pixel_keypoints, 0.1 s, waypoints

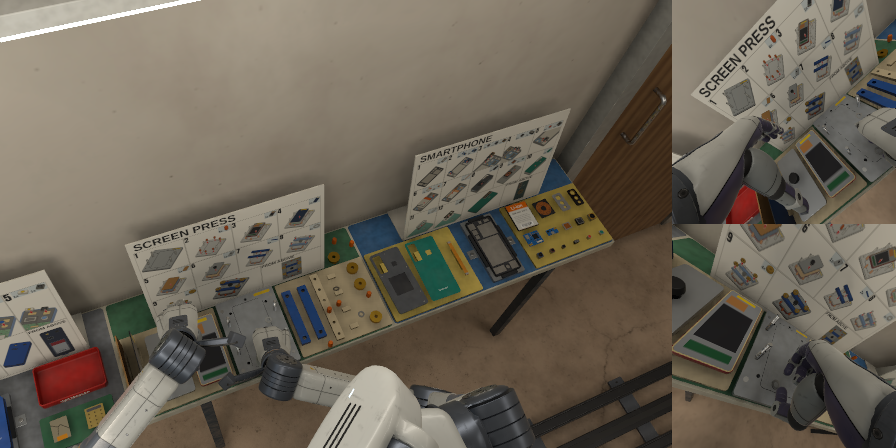R -160 297 1415, -9 48 87, -22 -86 45, 9, tips 18 29 106, 18 65 108, 6 43 74, -10 40 66, -21 39 60. L -291 229 1274, -8 51 86, 24 84 -48, 96, tips 15 12 123, 21 -106 124, 4 -106 125, -13 -107 122, -28 -104 102. Base. Camera 1404, 8 -51 -86

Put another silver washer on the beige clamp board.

R427671501429708500427684502t500500500i501499500m500500500r500500499l500501499 L349634500 B500499500
